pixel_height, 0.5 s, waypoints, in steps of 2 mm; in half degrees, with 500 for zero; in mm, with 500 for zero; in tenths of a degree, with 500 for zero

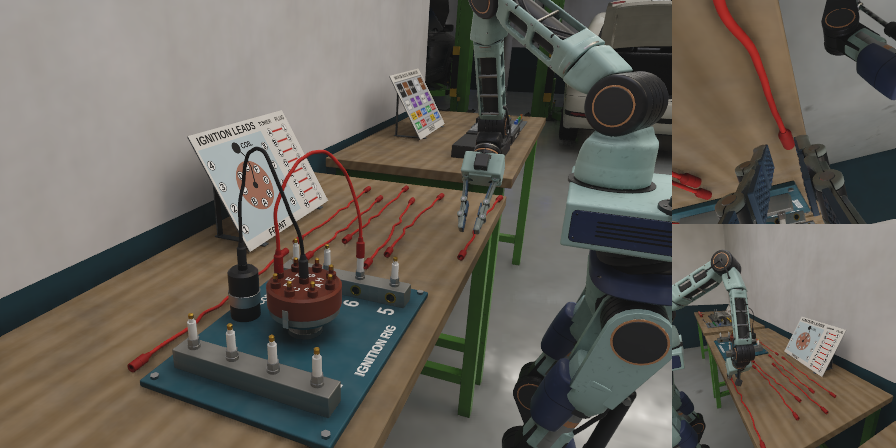R 318 446 1170, -30 71 -64, 91 0 -42, 24. Base. Camera 1328, 0 36 93, 100 0 0

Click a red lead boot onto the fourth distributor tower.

R465236431500500500500 B500500500
